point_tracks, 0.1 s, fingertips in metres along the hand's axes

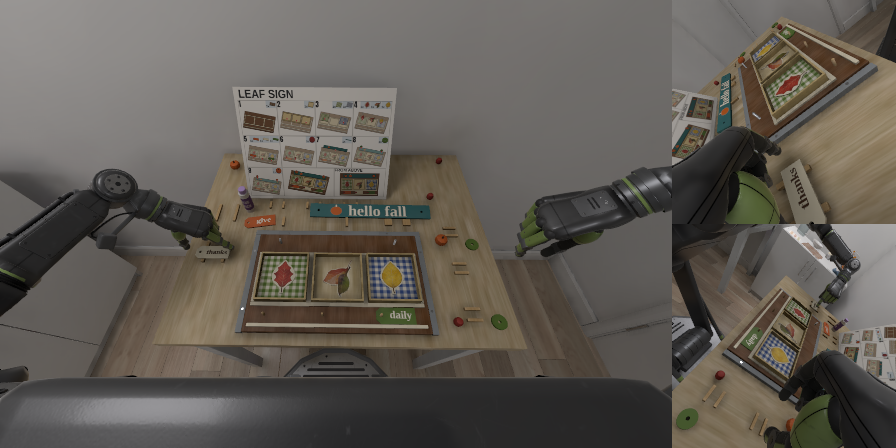R 360 50 461, 0 56 83, -100 -1 1, 18, tips 15 23 124, 16 70 126, 6 43 74, -10 40 66, -21 39 59. L -322 55 639, 1 56 83, -100 0 2, 68, tips 15 9 124, 15 -103 125, 7 -44 74, -10 -40 66, -21 -39 60. Base. Head 0 56. Camera 1407, 0 -56 -83
0: (587.8, 210.2, 0.362)
1: (544.1, 250.4, 0.460)
2: (522.9, 250.3, 0.461)
3 thumb: (0.015, 0.023, 0.124)
4 index: (0.016, 0.070, 0.126)
5 middle: (0.006, 0.043, 0.074)
6 ring: (-0.010, 0.040, 0.066)
7 little: (-0.021, 0.039, 0.059)
10: (182.9, 217.2, 0.540)
11: (189.9, 245.0, 0.640)
12: (224.4, 245.0, 0.639)
13 thumb: (0.015, 0.009, 0.124)
14 index: (0.015, -0.103, 0.125)
15 middle: (0.007, -0.044, 0.074)
16 ring: (-0.010, -0.040, 0.066)
17 little: (-0.021, -0.039, 0.060)
base: (0.000, 0.000, 0.000)
head: (0.000, 0.976)

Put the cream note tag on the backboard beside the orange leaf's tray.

0: (588.3, 210.7, 0.361)
1: (544.4, 250.8, 0.460)
2: (523.1, 250.6, 0.460)
4 index: (0.015, 0.070, 0.125)
6 ring: (-0.010, 0.040, 0.065)
10: (187.3, 222.2, 0.557)
11: (193.5, 248.6, 0.657)
12: (227.1, 248.5, 0.656)
13 thumb: (0.015, 0.009, 0.123)
14 index: (0.016, -0.103, 0.124)
15 middle: (0.006, -0.044, 0.074)
head: (0.002, 0.977)
